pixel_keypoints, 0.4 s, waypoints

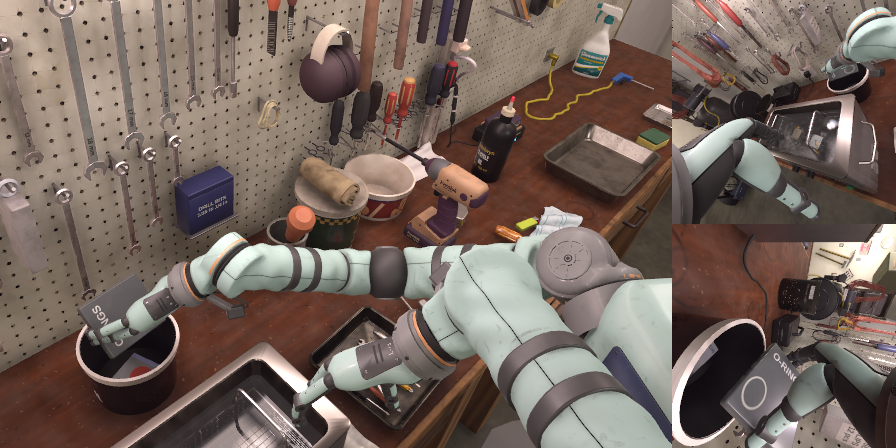R -317 139 832, -70 14 70, -57 47 -67, 81, tips 13 -16 101, 18 94 102, 3 93 104. L 12 190 573, -12 75 65, 98 -2 21, 81, tips 13 10 103, 18 -89 104, 3 -89 105. Camera 1837, 12 -75 -65

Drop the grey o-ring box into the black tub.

R330644513318617510264676511t500514505i499490504m500495501 L529664500557764500463777500
